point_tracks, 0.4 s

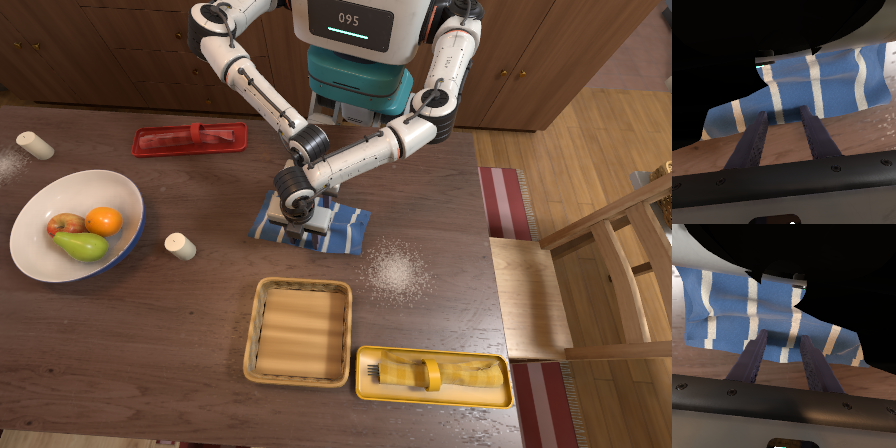R -56 -44 838, -2 43 90, -97 -23 9, 50. L -80 44 797, -2 43 91, 97 23 -9, 49. Base. Camera 754, 2 -43 -90
0: (312.1, 182.6, 0.730)
1: (326.9, 209.6, 0.835)
2: (301.9, 203.9, 0.841)
10: (299.8, 219.8, 0.688)
11: (316.9, 243.3, 0.793)
12: (290.9, 237.0, 0.800)
base: (0.000, 0.000, 0.000)

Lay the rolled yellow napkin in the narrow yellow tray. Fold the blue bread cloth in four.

0: (313.2, 179.7, 0.733)
1: (327.8, 207.0, 0.839)
2: (302.9, 201.3, 0.845)
10: (299.8, 220.1, 0.689)
11: (317.0, 243.5, 0.794)
12: (291.0, 237.2, 0.801)
